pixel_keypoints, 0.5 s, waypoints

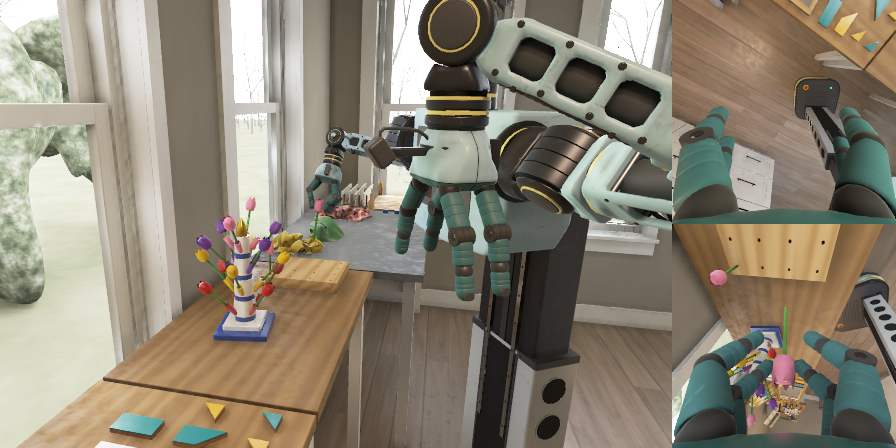R -50 -58 1433, -27 96 -11, 96 25 -14, 40, tips 19 -28 131, 19 28 131, -19 18 132, -19 -19 132. L 113 37 470, -1 97 26, -30 -25 92, 112, tips 19 66 131, 19 -66 131, -19 -66 131, -19 66 131. Base. Camera 604, 1 -97 -26

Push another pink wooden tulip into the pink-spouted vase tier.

R482377413457427402479440422t500500499i500500500m500486495r500514495 L617377500579525500645588500 B500500500
